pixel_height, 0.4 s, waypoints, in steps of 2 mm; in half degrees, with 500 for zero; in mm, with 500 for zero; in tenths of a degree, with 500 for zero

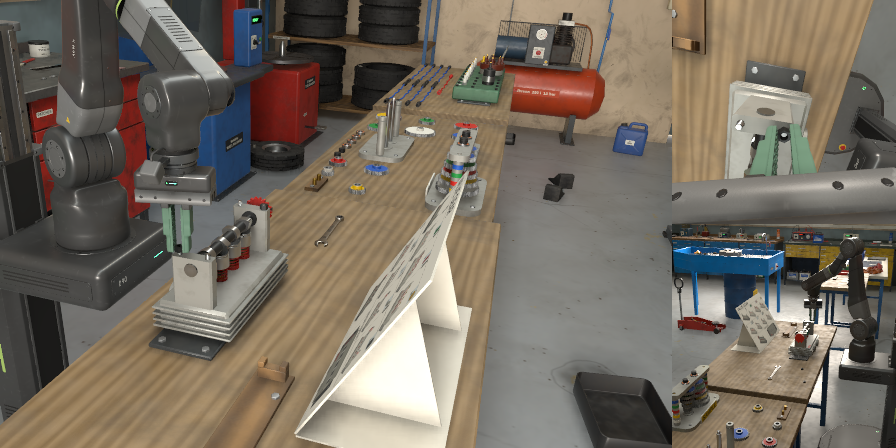R -221 417 865, 0 100 0, -100 0 2, 12. Base. Camera 1400, 2 40 92, 100 -5 0

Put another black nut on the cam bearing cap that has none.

R179242491500570501488 B500500500
